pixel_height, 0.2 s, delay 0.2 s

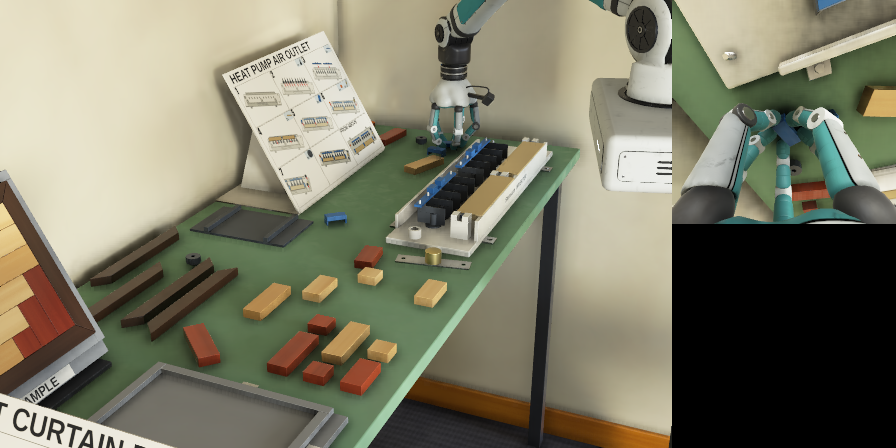R 248 669 2011, 0 100 0, -99 0 16, 31, tips 0 -20 147, 16 -5 147, 16 20 147, -16 19 147, -16 -5 147. Base. Camera 688, -1 40 92, 100 3 0

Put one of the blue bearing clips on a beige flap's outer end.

R451141019500500500482t500504498i498501497m491493496r508493496l501500497 B500500500
